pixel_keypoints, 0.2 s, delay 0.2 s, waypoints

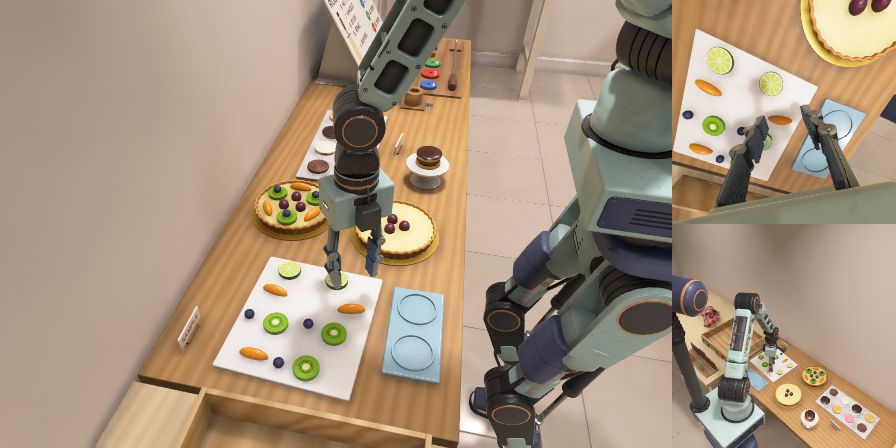R 30 75 824, 0 75 66, 91 -27 30, 53. Base. Camera 678, 1 -76 -65

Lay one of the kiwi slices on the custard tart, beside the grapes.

R496553439476646442516620447 B500500500
